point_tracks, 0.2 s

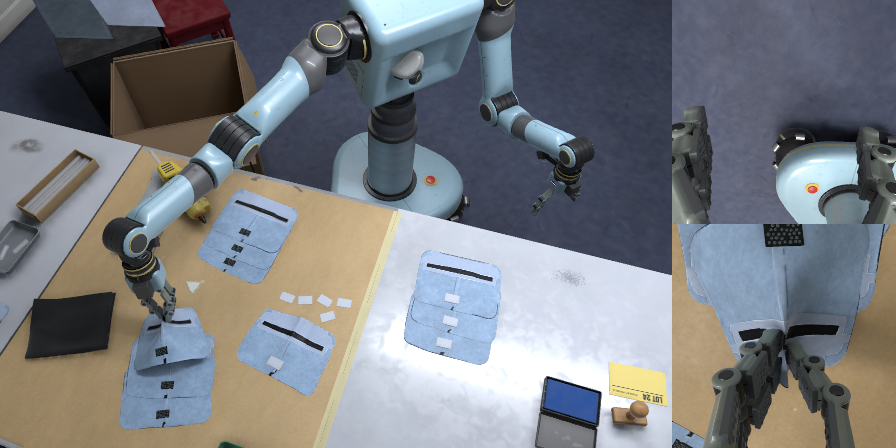R -374 196 1256, 13 74 66, -99 16 2, 3. L 621 -56 1646, 5 55 83, -90 39 -21, 104. Camera 1931, -5 -55 -83
0: (145.2, 275.3, 1.176)
1: (169.7, 311.4, 1.256)
2: (159.2, 313.1, 1.256)
10: (563.0, 177.9, 1.546)
11: (533.3, 212.0, 1.633)
12: (568.6, 195.4, 1.659)

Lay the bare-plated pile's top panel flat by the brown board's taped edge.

0: (146.0, 265.3, 1.155)
1: (171.3, 302.6, 1.234)
2: (159.5, 304.5, 1.235)
10: (562.9, 178.0, 1.546)
11: (533.2, 212.1, 1.633)
12: (568.5, 195.5, 1.659)
